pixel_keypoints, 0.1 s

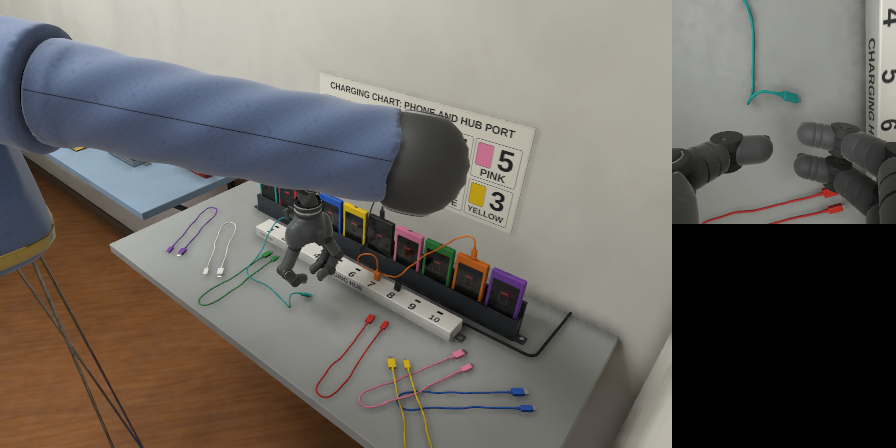R -60 125 1139, 0 84 54, 80 -33 51, 18, tips 0 -21 158, 15 20 160, -15 20 160. Base. Camera 1661, 1 -84 -54

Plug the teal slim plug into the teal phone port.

R472514499466583498481571501t500499500i500501500m500500500 B500500500
